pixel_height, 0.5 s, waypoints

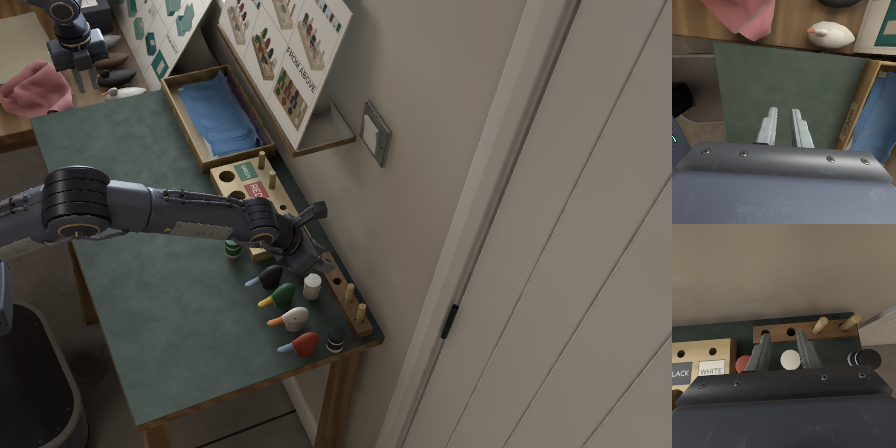R 114 1266 967, 58 76 27, 43 -1 -90, 34. L -404 1232 1371, 8 100 4, 90 -9 43, 18. Base. Camera 1362, 8 76 64, 99 -11 0

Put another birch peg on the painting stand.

R342286079500500500500 L087084131 B500500500
